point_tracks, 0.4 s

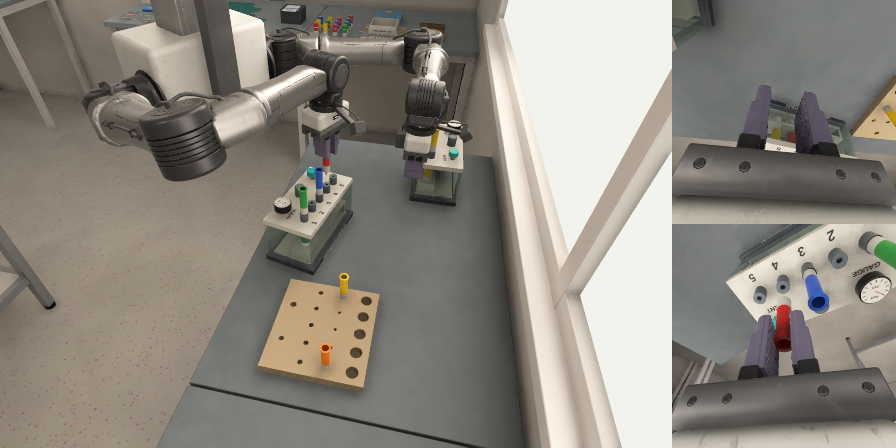R -21 -166 922, -1 74 67, -64 51 -57, 15. L 180 -128 965, -1 74 67, -24 65 -72, 26. Base. Camera 739, 1 -74 -67
0: (324.7, 96.8, 0.842)
1: (330.4, 144.9, 0.932)
2: (320.0, 151.3, 0.912)
10: (420.2, 120.6, 0.885)
11: (411.6, 173.2, 0.948)
12: (413.7, 162.1, 0.982)
base: (0.000, 0.000, 0.000)

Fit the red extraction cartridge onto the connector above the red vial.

0: (324.7, 106.5, 0.858)
1: (330.0, 153.1, 0.947)
2: (320.8, 158.9, 0.929)
10: (420.2, 120.7, 0.885)
11: (411.6, 173.3, 0.948)
12: (413.7, 162.2, 0.982)
